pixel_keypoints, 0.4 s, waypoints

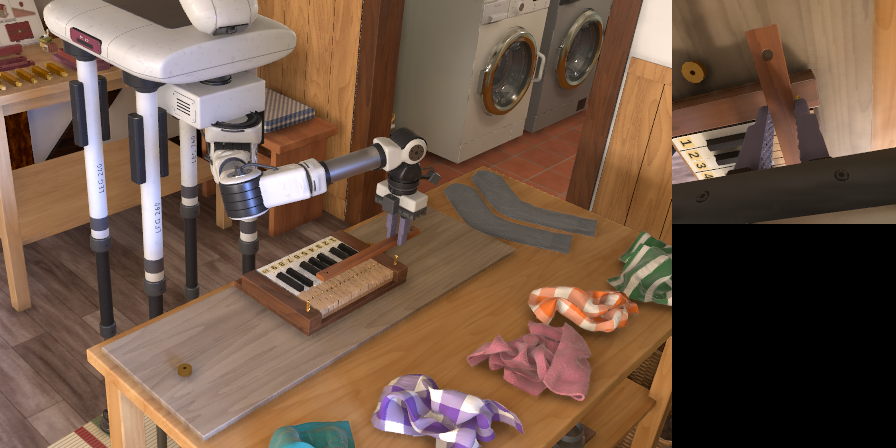R 136 28 1825, -7 86 50, 71 39 -58, 21. Base. Camera 1043, 7 -86 -50

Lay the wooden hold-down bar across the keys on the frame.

R551468475539535475551545476 B500500500
